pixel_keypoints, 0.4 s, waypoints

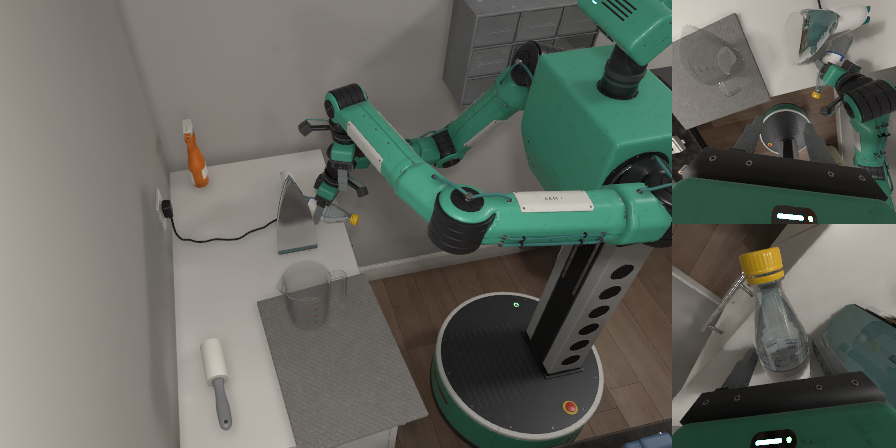R -42 -38 1664, -29 69 66, -36 56 -75, 81. L 24 -113 1344, 1 67 74, 20 -73 66, 59. Camera 1237, -1 -67 -74

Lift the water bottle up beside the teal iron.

R497434501490467499478493502 L509368500
